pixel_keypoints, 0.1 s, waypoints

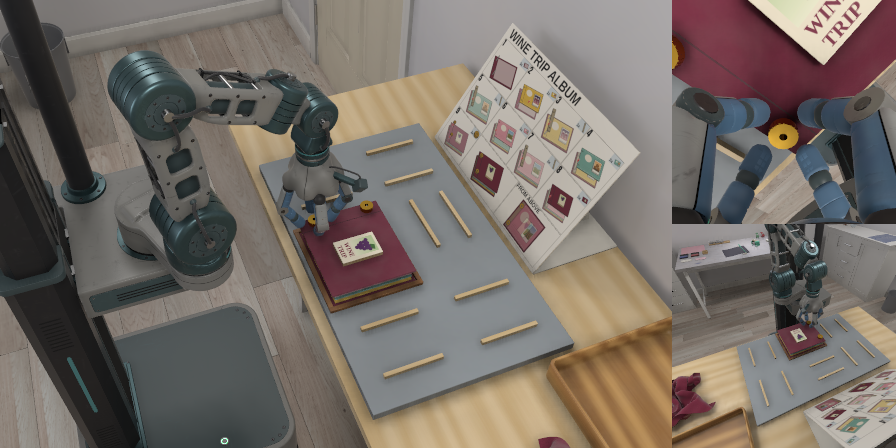R -40 -13 1403, 1 66 75, -97 19 -16, 38, tips 0 -29 158, 29 0 157, 0 28 157, -28 0 157. Base. Camera 1111, 0 -67 -74

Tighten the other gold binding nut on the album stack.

R476421500490481502465494498t500500500i500500500m500500499r499500500 B500500500
